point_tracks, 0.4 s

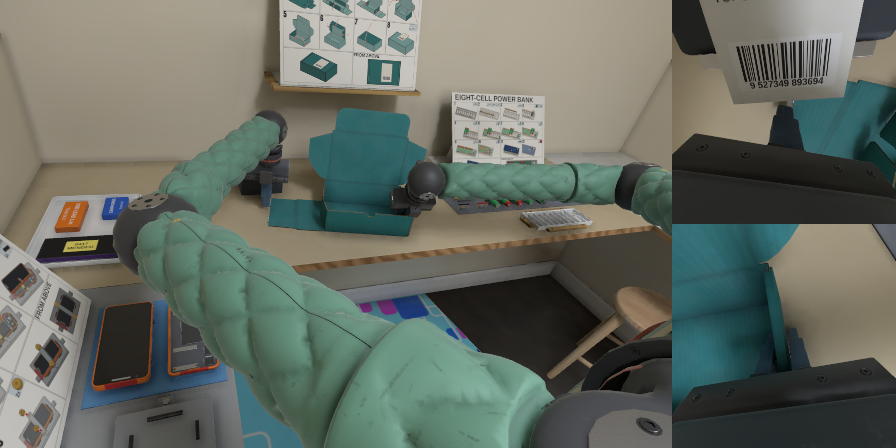R 189 -32 1131, -11 34 93, 99 0 12, 15. L -191 -62 1083, -13 82 56, 99 8 12, 0. Base. Camera 600, 13 -82 -56
0: (413.9, 194.6, 1.019)
1: (395.4, 211.6, 1.129)
2: (407.5, 211.7, 1.133)
10: (266.8, 160.2, 1.016)
11: (268.8, 200.4, 1.084)
12: (261.4, 199.8, 1.082)
base: (0.000, 0.000, 0.000)

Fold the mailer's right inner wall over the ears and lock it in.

0: (414.9, 196.5, 1.020)
1: (396.0, 210.8, 1.132)
2: (405.2, 211.4, 1.136)
10: (266.7, 160.6, 1.018)
11: (268.8, 200.8, 1.086)
12: (261.2, 200.1, 1.084)
